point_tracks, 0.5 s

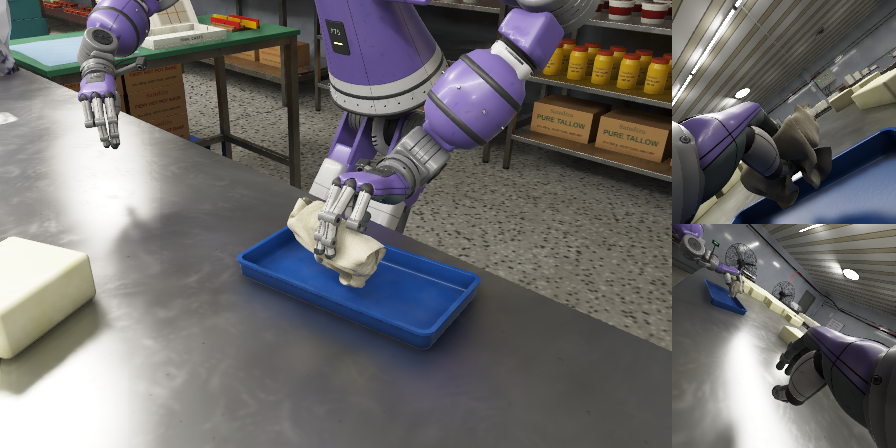R -418 -156 1150, 15 99 6, 18 4 -98, 24, tips 15 27 124, 24 66 125, 7 66 125, -10 40 66. L -7 31 780, -40 89 -23, 38 39 84, 12, tips 15 -28 125, 24 -55 126, 7 -56 126, -10 -41 63. Base. Camera 466, 0 -89 -46
0: (100.6, 75.3, 1.143)
1: (113.7, 140.7, 1.172)
2: (109.5, 138.4, 1.129)
3: (0.015, 0.027, 0.124)
4: (0.024, 0.066, 0.125)
5: (0.007, 0.066, 0.125)
6: (-0.010, 0.040, 0.066)
10: (365.9, 165.2, 0.807)
11: (334.4, 251.7, 0.793)
12: (324.4, 242.7, 0.766)
13: (0.015, -0.028, 0.125)
14: (0.024, -0.055, 0.126)
15: (0.007, -0.056, 0.126)
16: (-0.010, -0.041, 0.063)
base: (0.000, 0.000, 0.000)

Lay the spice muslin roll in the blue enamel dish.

0: (100.5, 75.3, 1.143)
1: (113.6, 140.7, 1.172)
2: (109.4, 138.4, 1.129)
4: (0.024, 0.067, 0.126)
5: (0.007, 0.067, 0.125)
6: (-0.010, 0.040, 0.065)
10: (368.1, 186.1, 0.826)
11: (335.6, 269.4, 0.808)
12: (329.6, 264.4, 0.791)
13: (0.015, -0.032, 0.124)
14: (0.023, -0.052, 0.125)
15: (0.006, -0.054, 0.125)
16: (-0.010, -0.041, 0.064)
